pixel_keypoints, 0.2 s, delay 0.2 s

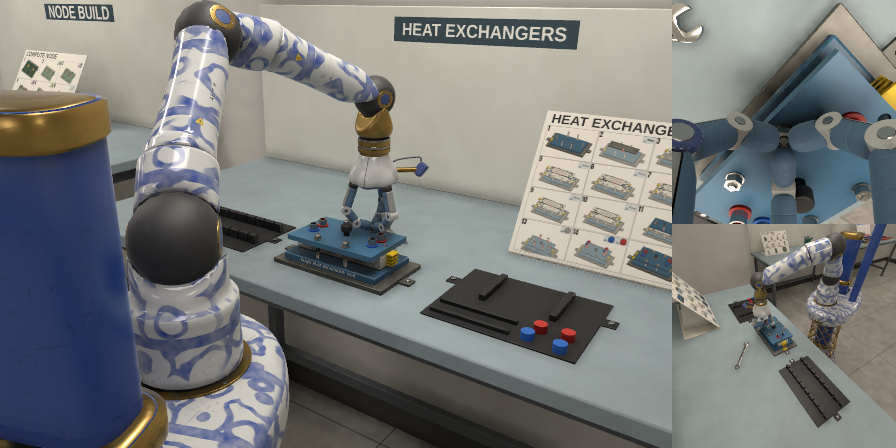R 72 9 1186, 1 94 35, -42 33 -85, 8, tips 0 -12 132, 11 6 132, -10 6 132. Base. Camera 496, -1 -94 -35

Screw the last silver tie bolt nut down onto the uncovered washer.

R538414499533500502540509497t500497500i502501500m497502500 B500500500
